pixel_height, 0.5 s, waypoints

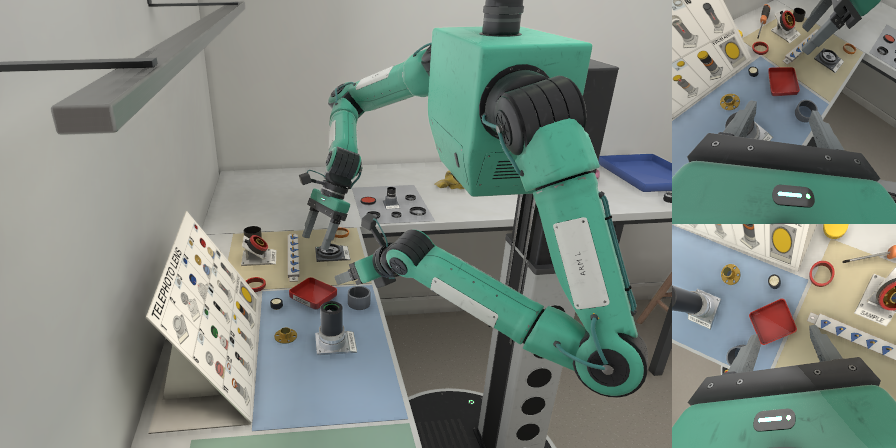R -60 630 1187, -35 90 -27, -61 0 79, 73. L 37 613 991, -47 60 65, 81 0 59, 79. Base. Camera 776, -1 44 90, 100 1 0

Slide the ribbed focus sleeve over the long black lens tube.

R311223144496513506500 L361283077499528499500 B500500500
